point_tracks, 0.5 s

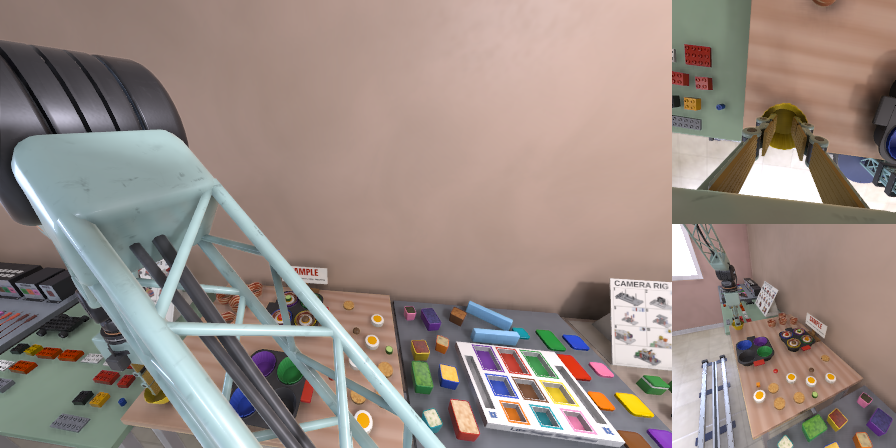R -492 460 641, -1 90 44, 99 6 -9, 36. Base. Camera 1597, 0 -90 -44
0: (147.1, 357.7, 0.588)
1: (153.3, 383.2, 0.644)
2: (171.4, 385.6, 0.639)
base: (0.000, 0.000, 0.000)

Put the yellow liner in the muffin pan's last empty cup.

0: (181.7, 355.7, 0.564)
1: (185.2, 382.6, 0.620)
2: (204.1, 385.4, 0.613)
